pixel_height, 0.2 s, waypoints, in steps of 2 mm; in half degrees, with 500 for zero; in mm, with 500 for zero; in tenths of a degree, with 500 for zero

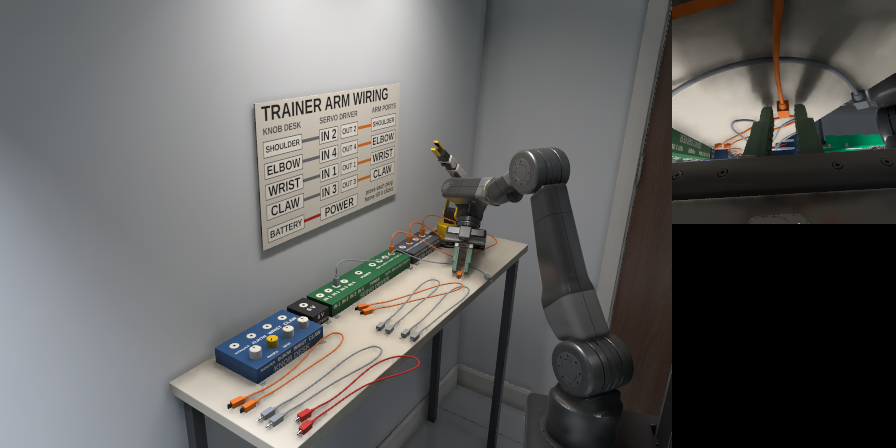R 344 623 1353, -25 70 -66, 93 0 -36, 21. Base. Camera 1463, 0 34 94, 100 1 0

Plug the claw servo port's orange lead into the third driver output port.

R459269419500500500500 B500500500
